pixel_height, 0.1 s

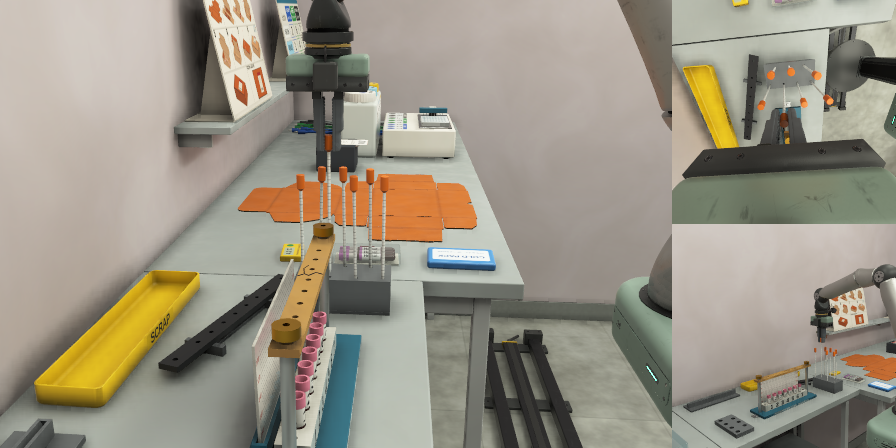R -11 181 969, 0 100 0, 100 0 -10, 11. Camera 442, 0 30 95, 100 0 0

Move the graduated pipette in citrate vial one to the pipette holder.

R328143258500500500499
